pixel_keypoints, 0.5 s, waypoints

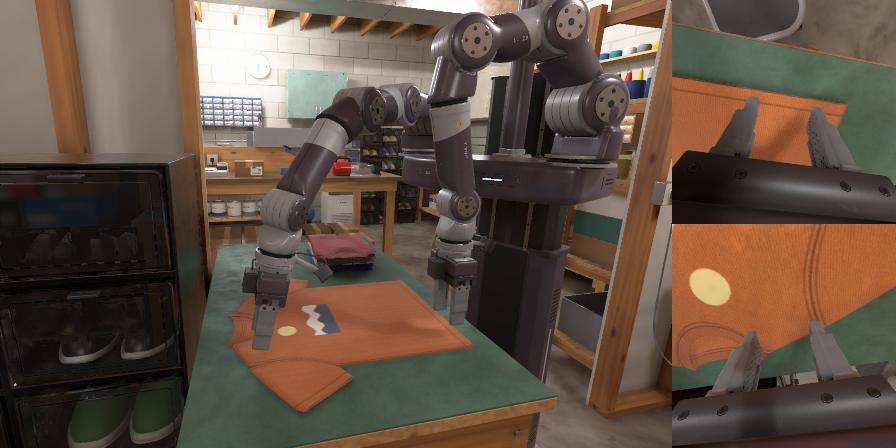R -133 193 642, -22 96 18, 24 23 -94, 53. L 229 178 739, -1 97 23, 24 23 -94, 53. Base. Camera 1178, 2 -97 -23

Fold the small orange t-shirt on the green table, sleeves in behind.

R436581506423659507423692508 L614555504619651504600626504 B500500500
